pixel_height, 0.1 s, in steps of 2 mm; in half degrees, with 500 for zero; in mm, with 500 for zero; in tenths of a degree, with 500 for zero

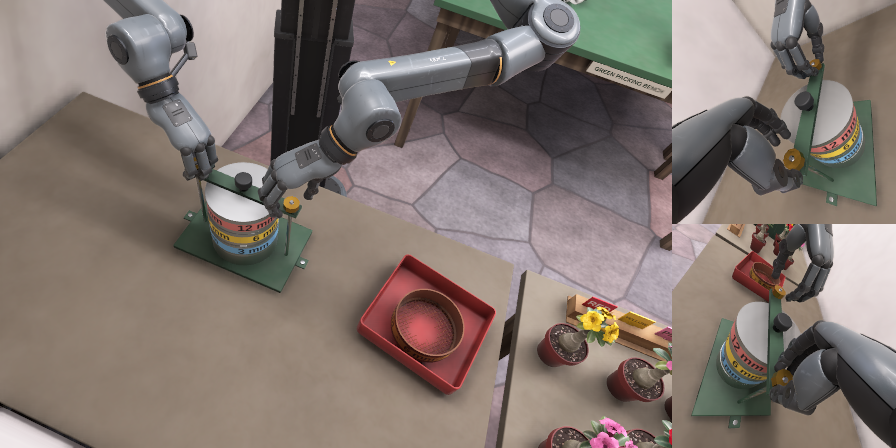R -167 641 558, -1 100 0, 70 1 -72, 20, tips 16 26 123, 25 61 124, 6 64 125, -13 56 121. L 11 622 486, -1 100 0, 95 1 30, 46, tips 17 -16 124, 26 -78 125, 6 -78 125, -15 -78 121. Base. Camera 1639, 12 82 57, 99 -14 0

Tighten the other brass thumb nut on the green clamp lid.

R197162499500519500485t507531489i499485494m500487495r500501500 L291195509500500500499t500500500i500499500m500500500r500500500 B500500500
